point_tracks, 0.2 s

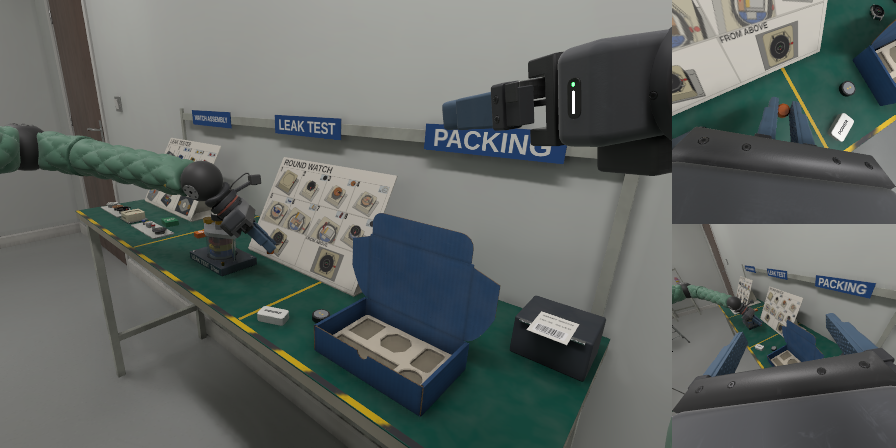R 148 -93 293, -19 -21 96, 97 -20 15, 110. L -156 49 900, 65 69 32, 14 31 -94, 17. Base. Camera 438, 1 -95 -31
0: (701.4, 76.9, 0.178)
1: (449.5, 114.8, 0.283)
2: (600.6, 89.9, 0.303)
10: (231.1, 208.3, 0.861)
11: (268.6, 246.7, 0.882)
12: (269.0, 241.0, 0.917)
base: (0.000, 0.000, 0.000)

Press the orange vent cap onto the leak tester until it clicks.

0: (701.5, 76.8, 0.178)
1: (449.5, 114.9, 0.283)
2: (600.6, 89.9, 0.303)
10: (208.5, 214.2, 0.872)
11: (246.9, 249.1, 0.912)
12: (245.6, 245.0, 0.937)
